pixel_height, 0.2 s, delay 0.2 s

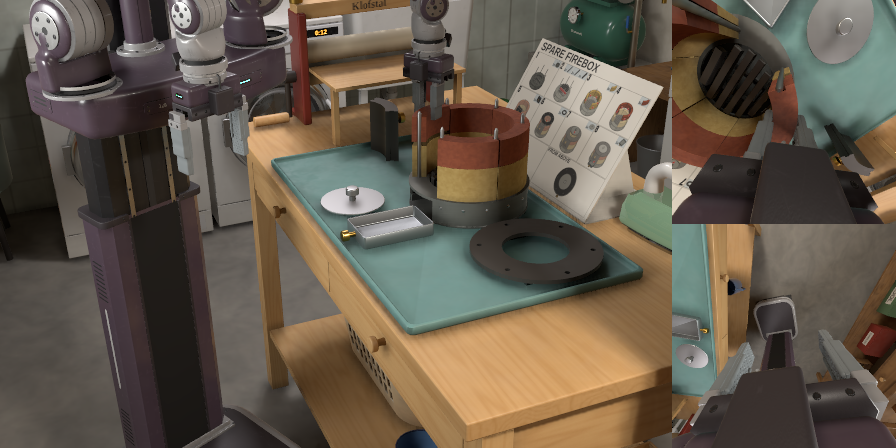R -209 489 1233, 0 100 0, -72 0 -69, 94. L 168 600 1717, -1 100 0, -77 0 64, 31. Base. Camera 792, -2 45 90, 100 4 0

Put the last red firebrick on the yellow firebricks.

R212155304 L426114185500500500490 B500500500
